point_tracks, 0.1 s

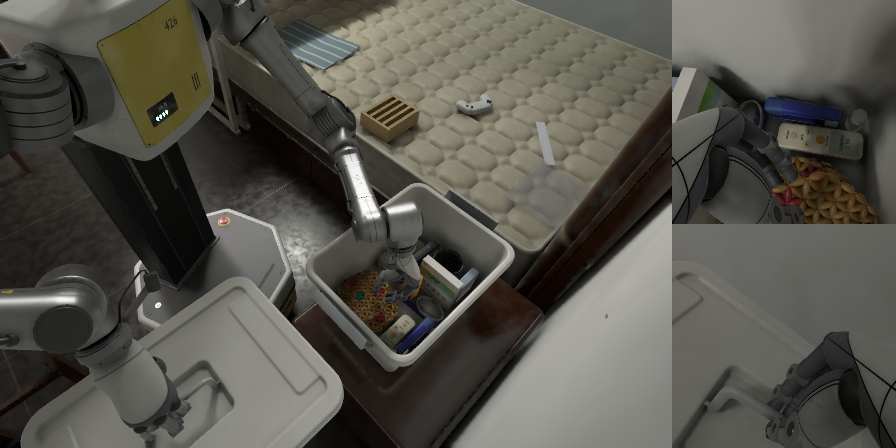R -244 275 598, -1 61 79, 63 62 -47, 3, tips 17 40 134, 26 58 136, 7 60 135, -11 47 60. L 118 170 976, -54 58 61, -84 -44 -33, 25, tips 15 -31 135, 26 -70 135, 7 -73 136, -11 -43 72. Base. Camera 993, 1 -61 -79
0: (144.4, 381.3, 0.503)
1: (170.6, 398.1, 0.603)
2: (177.2, 410.7, 0.592)
3: (0.017, 0.040, 0.134)
4: (0.026, 0.058, 0.136)
5: (0.007, 0.060, 0.135)
6: (-0.011, 0.047, 0.060)
10: (414.8, 267.1, 0.903)
11: (375.2, 288.3, 0.968)
12: (389.6, 295.1, 0.983)
13: (0.015, -0.031, 0.135)
14: (0.026, -0.070, 0.135)
15: (0.007, -0.073, 0.136)
16: (-0.011, -0.043, 0.072)
base: (0.000, 0.000, 0.000)

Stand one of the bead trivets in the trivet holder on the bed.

0: (144.0, 380.9, 0.502)
1: (170.7, 398.6, 0.602)
2: (176.5, 409.6, 0.592)
3: (0.016, 0.059, 0.127)
4: (0.023, 0.047, 0.131)
5: (0.006, 0.052, 0.132)
10: (413.5, 269.9, 0.899)
11: (374.1, 288.0, 0.971)
12: (387.7, 294.3, 0.986)
13: (0.015, -0.030, 0.134)
14: (0.025, -0.070, 0.135)
15: (0.007, -0.069, 0.135)
16: (-0.011, -0.044, 0.071)
